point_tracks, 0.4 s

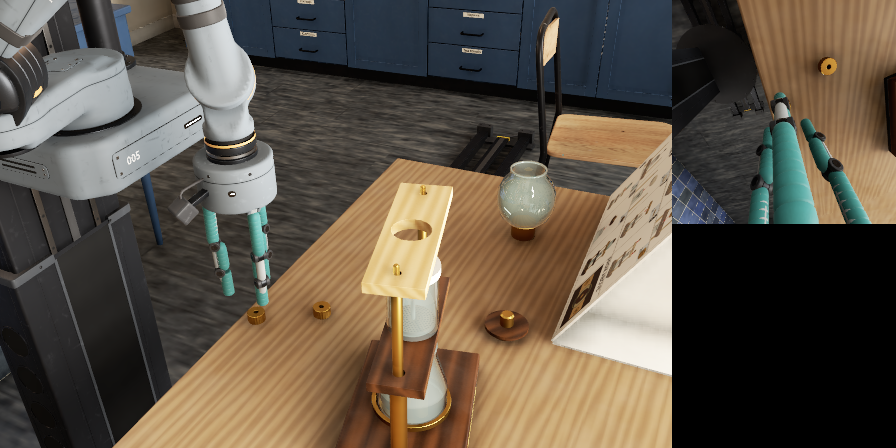R -117 83 982, 6 86 51, 100 -7 0, 49. Camera 638, -6 -85 -52
0: (239.3, 207.4, 0.920)
1: (225.5, 284.4, 0.982)
2: (275.1, 281.0, 0.982)

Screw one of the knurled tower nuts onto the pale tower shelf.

0: (238.7, 213.1, 0.926)
1: (224.8, 288.3, 0.989)
2: (274.0, 285.1, 0.989)
